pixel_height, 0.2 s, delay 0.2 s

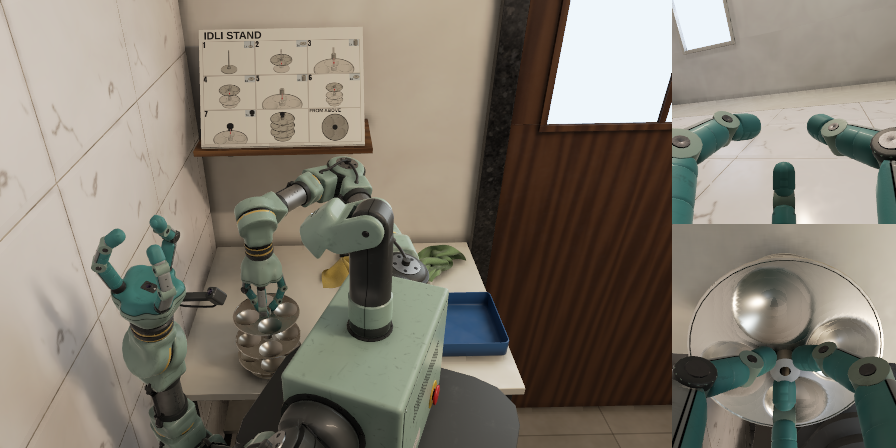R -174 791 963, 0 100 0, 90 0 -45, 15, tips 0 -15 146, 14 7 146, -14 8 145. L -240 349 558, 19 -96 -22, 34 -15 93, 40, tips 0 28 146, 24 -14 147, -24 -14 146. Base. Camera 959, -1 51 86, 100 2 0

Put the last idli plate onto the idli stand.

R265311158500499500486t500514493i481489488m519489488 L142239610500500500501t500500501i500500500m500500500 B500500500
